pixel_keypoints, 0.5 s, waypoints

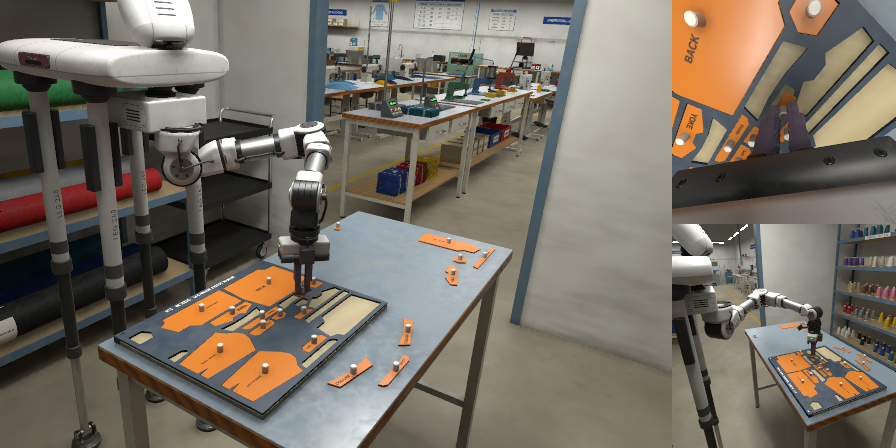R -79 146 1199, -6 94 35, 96 -4 27, 11. Base. Camera 622, 6 -93 -35

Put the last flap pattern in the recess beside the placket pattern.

R468532505461602506469601504 B500500500
